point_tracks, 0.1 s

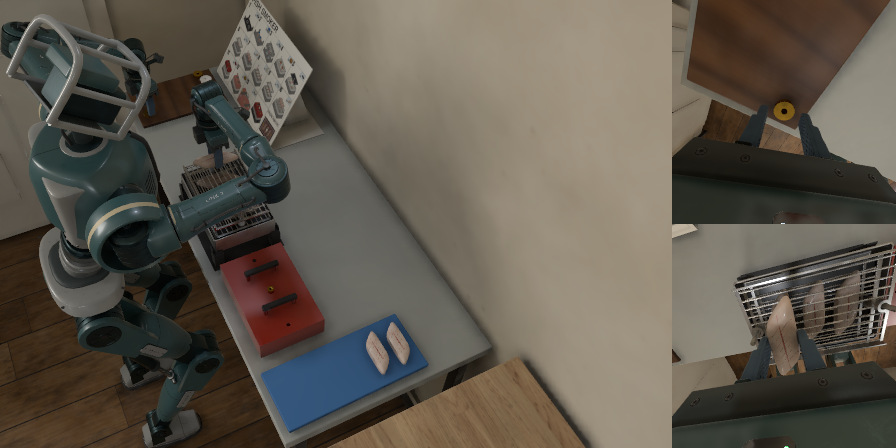R -314 -174 1831, -4 63 77, 46 69 -55, 38. L -583 -361 2162, -3 62 78, 68 59 -44, 44. Base. Camera 2319, 3 -63 -78
0: (210.0, 122.2, 1.738)
1: (210.5, 149.4, 1.847)
2: (218.8, 163.8, 1.815)
10: (138.6, 75.3, 2.069)
11: (151.5, 111.4, 2.148)
12: (140.0, 100.7, 2.176)
base: (0.000, 0.000, 0.000)

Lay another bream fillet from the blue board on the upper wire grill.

0: (210.4, 127.2, 1.752)
1: (211.2, 153.7, 1.861)
2: (219.2, 167.9, 1.830)
10: (138.5, 75.3, 2.068)
11: (151.5, 111.4, 2.148)
12: (140.0, 100.7, 2.176)
